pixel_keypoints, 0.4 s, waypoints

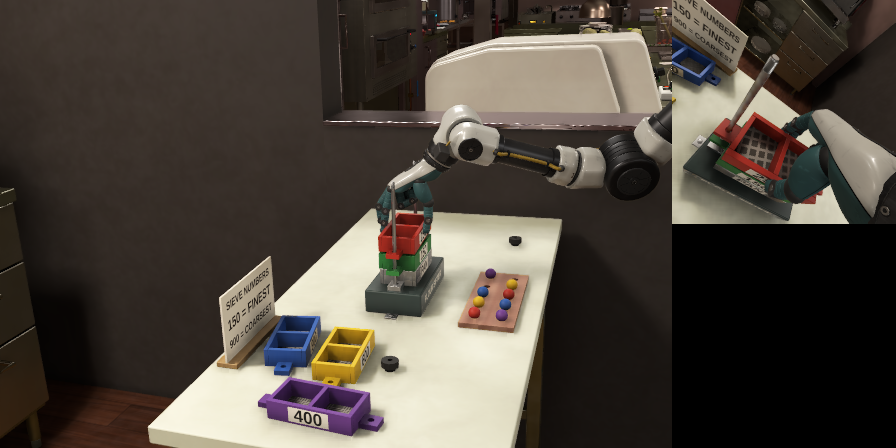R 142 4 1502, 4 96 29, -95 -6 32, 67, tips 15 10 125, 23 93 128, 6 91 126, -10 43 56, -22 42 50. Base. Camera 1375, -5 -95 -31

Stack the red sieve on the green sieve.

R569419502587508503553505500t501530495i500493501m500478497r500499501l500500500 B500500500
